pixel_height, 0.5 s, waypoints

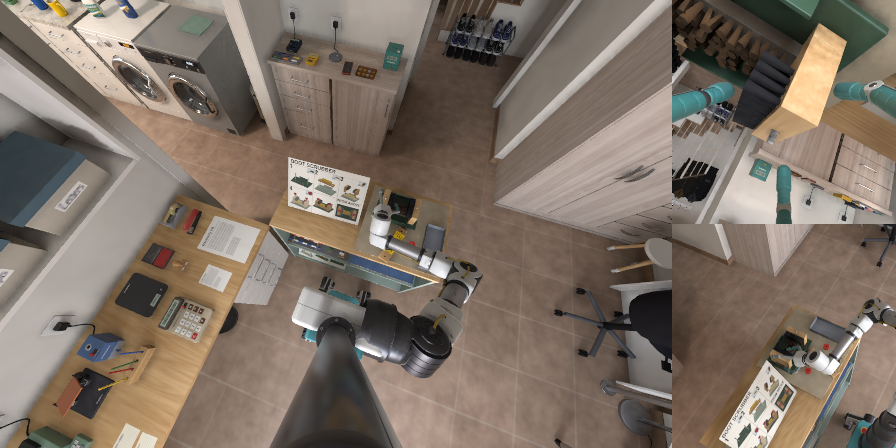R 259 1084 550, 25 67 70, -94 0 33, 104, tips 0 -59 200, 51 29 199, -50 29 199. Base. Camera 1186, 0 93 36, 100 0 0

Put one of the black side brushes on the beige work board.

R384201081500500500499t500500500i500500500m500500500 B500500500
